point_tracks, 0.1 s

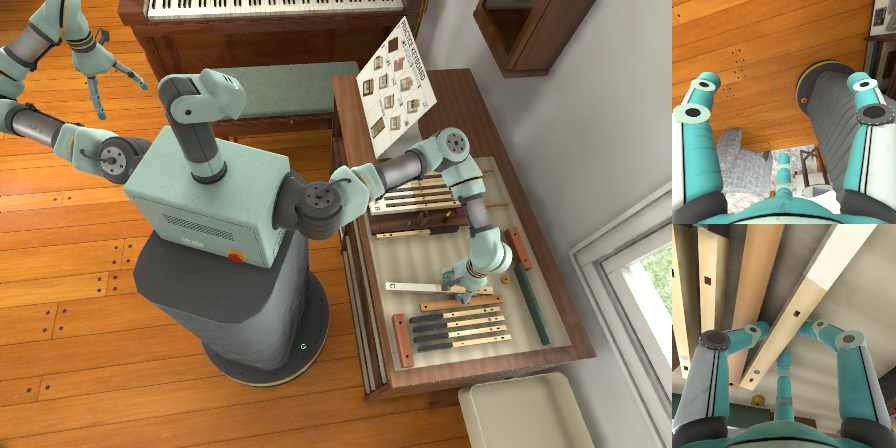R 362 188 1121, -5 47 88, 2 -88 47, 39, tips 0 -28 146, 24 14 147, -24 14 146. L -620 -364 1047, -5 47 88, 91 -34 24, 142, tips 0 82 147, 71 -41 147, -71 -41 147. Base. Camera 1082, 5 -47 -88
0: (471.6, 271.5, 1.015)
1: (457.8, 295.6, 1.107)
2: (455.3, 276.4, 1.135)
3: (0.000, -0.028, 0.146)
4: (0.024, 0.014, 0.147)
5: (-0.024, 0.014, 0.146)
10: (89.8, 55.0, 0.941)
11: (142.4, 84.9, 1.066)
12: (81.3, 100.2, 1.027)
13: (0.000, 0.082, 0.147)
14: (0.071, -0.041, 0.147)
15: (-0.071, -0.041, 0.147)
base: (0.000, 0.000, 0.000)

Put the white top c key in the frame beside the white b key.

0: (471.6, 271.5, 1.015)
1: (457.6, 294.0, 1.109)
2: (455.5, 278.0, 1.133)
3: (0.000, -0.021, 0.146)
4: (0.017, 0.010, 0.147)
5: (-0.018, 0.010, 0.146)
10: (89.9, 55.0, 0.941)
11: (142.4, 84.9, 1.066)
12: (81.4, 100.1, 1.027)
